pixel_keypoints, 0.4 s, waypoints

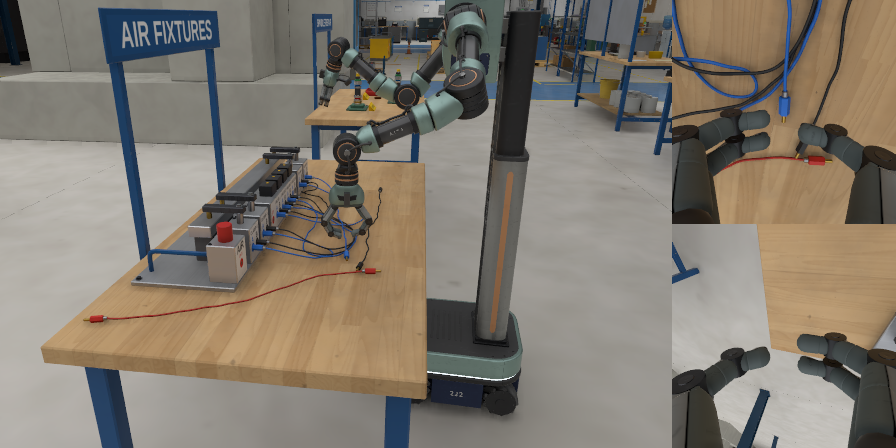R -49 -491 2132, -26 75 62, -11 61 -78, 23, tips 0 -21 130, 12 19 131, -12 20 131. L 27 33 1377, 0 93 37, 100 -1 0, 24, tips 0 21 129, 12 -20 130, -12 -20 131. Base. Camera 584, -1 -93 -37

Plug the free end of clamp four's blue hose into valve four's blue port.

R494278501488315500486322500t500500500i500500500 L510480505518543505501544505t500501500i500499501m500500499 B500500500
